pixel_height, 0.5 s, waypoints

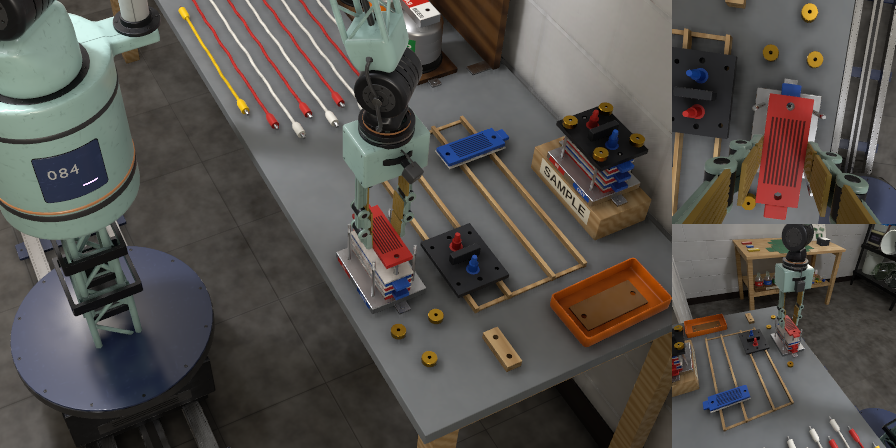R 71 1295 1118, 0 100 0, -90 0 -44, 51. Base. Camera 1428, -1 75 66, 100 1 0

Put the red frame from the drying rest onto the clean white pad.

R381234113500500500493 B500500500
